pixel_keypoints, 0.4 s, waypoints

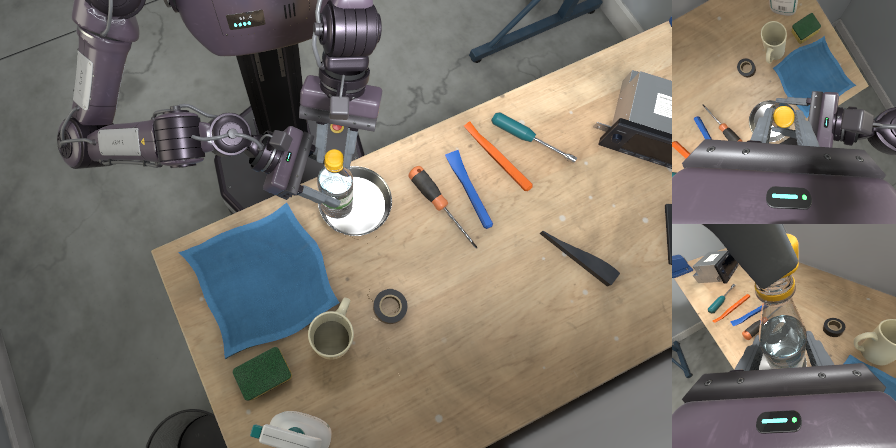R 2 -70 942, 85 35 38, -25 92 -29, 57. L -2 -107 835, -9 69 71, -98 -19 5, 31. Camera 1053, 0 -30 -95

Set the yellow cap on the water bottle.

R440399499504412498495467500 L505300508484396507510402507
